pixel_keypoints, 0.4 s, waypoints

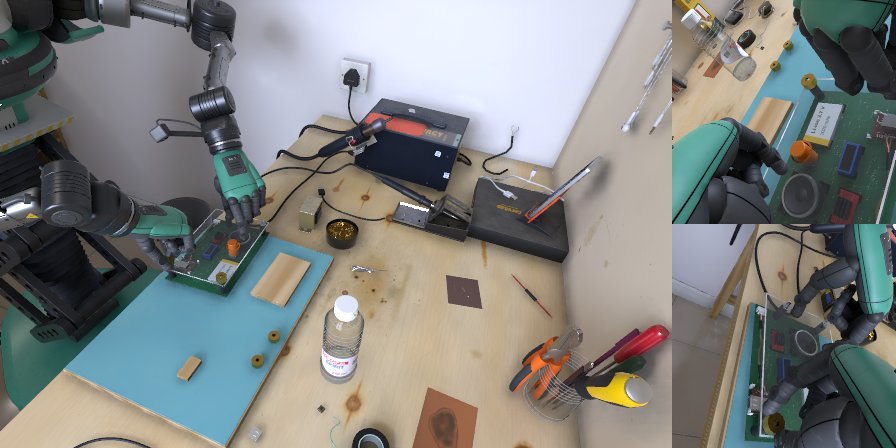R -284 58 669, -7 77 64, 63 -46 63, 0, tips 5 37 124, 26 55 125, 6 45 75, -10 41 66, -22 40 59. L -192 -1 755, -8 77 63, -54 -56 62, 32, tips 15 -15 124, 15 -79 126, 6 -43 74, -10 -40 66, -22 -39 60. Base. Camera 558, 7 -77 -64

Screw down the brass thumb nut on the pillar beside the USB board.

R319466500329555500340546500t508501499i493497499m500500500r500500500l500500500 L395423508395489510406514506t500501500i500499499m500500500r500500500l500500500
